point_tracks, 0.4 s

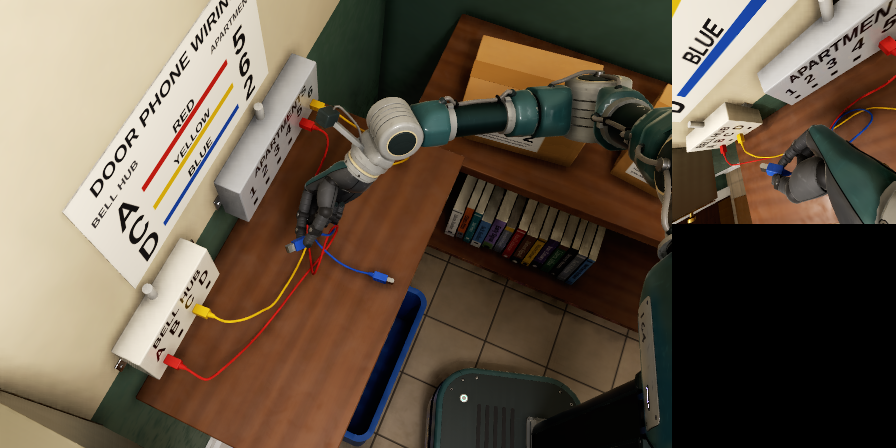R -48 21 1008, -36 93 -4, -50 -15 85, 2, tips 16 34 124, 16 59 125, 7 45 63, -10 43 56, -22 42 51. Base. Camera 1112, -1 -41 -91
0: (331.9, 165.7, 1.013)
1: (308.0, 237.6, 0.998)
2: (301.5, 235.2, 1.018)
3: (0.016, 0.034, 0.124)
4: (0.016, 0.059, 0.125)
5: (0.007, 0.045, 0.063)
6: (-0.010, 0.043, 0.056)
7: (-0.022, 0.042, 0.051)
base: (0.000, 0.000, 0.000)

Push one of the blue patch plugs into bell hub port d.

0: (325.7, 195.3, 1.024)
1: (279.3, 254.0, 1.000)
2: (276.9, 252.6, 1.020)
3: (0.017, 0.042, 0.121)
4: (0.017, 0.051, 0.123)
